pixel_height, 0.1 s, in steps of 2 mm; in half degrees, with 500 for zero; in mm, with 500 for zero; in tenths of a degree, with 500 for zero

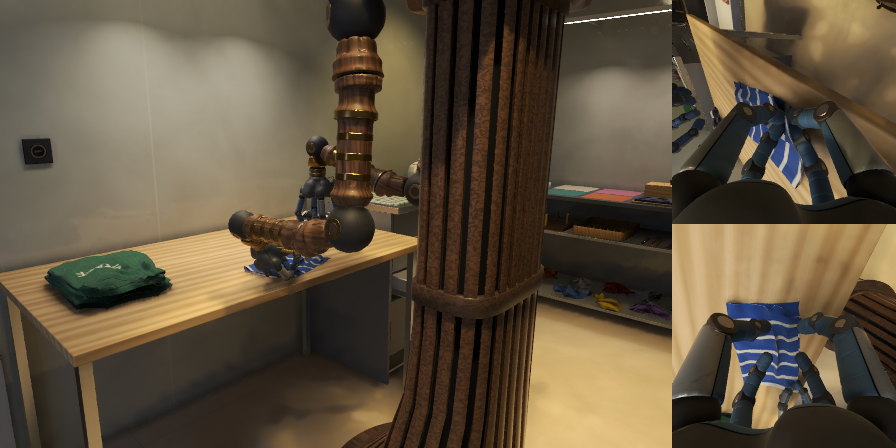R -65 388 1686, 0 100 0, 24 0 -97, 58, tips 0 -39 179, 40 0 179, 0 39 179, -39 0 179. L -153 487 1475, 38 67 63, 36 52 -77, 1, tips 0 13 175, 10 2 173, 0 -7 172, -10 4 174. Base. Camera 1319, 0 22 98, 100 0 0

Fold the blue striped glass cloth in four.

R317224465t500500500i500500500m500501500r500500500 L289268417500500500499t500498498i496498498m500501499r505496496 B500500500
